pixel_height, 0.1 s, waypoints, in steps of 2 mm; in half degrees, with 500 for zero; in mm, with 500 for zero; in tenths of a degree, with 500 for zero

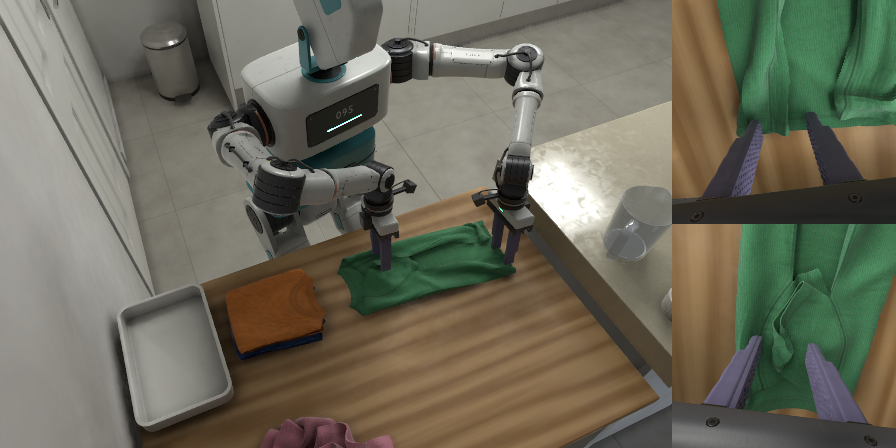R 93 1111 784, 7 98 -16, 31 -17 -93, 50. L 406 1122 807, 7 99 -16, -32 17 93, 50. Base. Camera 1952, -2 78 63, 100 2 0

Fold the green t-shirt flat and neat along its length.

R380256422501500501510 L502250416501500501510 B500500500
